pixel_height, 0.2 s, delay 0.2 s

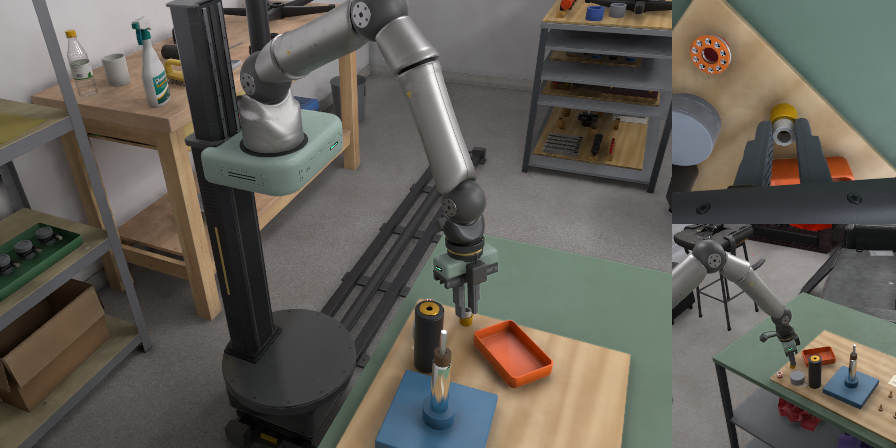R 209 754 845, 6 99 -14, 91 0 41, 17. Base. Camera 801, -3 54 84, 100 5 0

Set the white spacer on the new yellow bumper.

R466308046500500500521
